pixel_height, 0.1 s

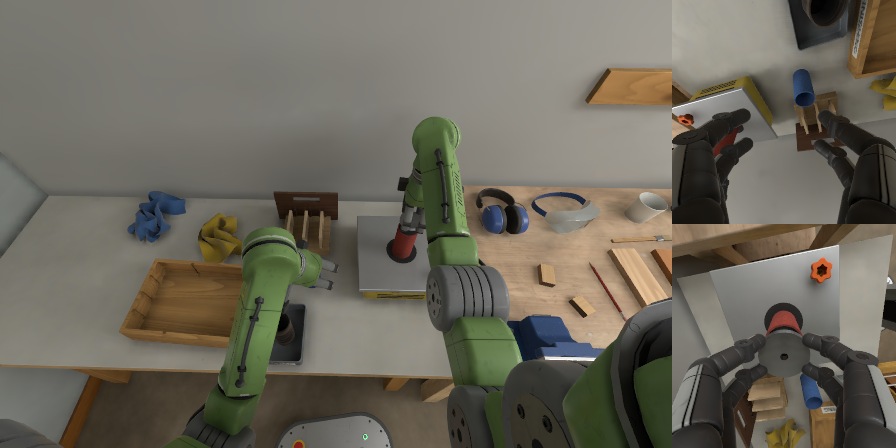R 196 634 487, 0 100 -1, -17 -1 -99, 37, tips 19 -26 146, 18 27 146, -18 28 146, -18 -27 146. L -58 620 334, 15 90 42, -94 0 35, 72, tips 19 44 146, 18 -44 146, -18 -44 146, -18 44 146. Base. Camera 788, 0 80 60, 100 0 0

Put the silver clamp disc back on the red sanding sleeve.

R410219152500500500485t499523491i502466486m502466486r502534486 L309268168500500500501t500500500i500500500m500500500r500500500 B500500500
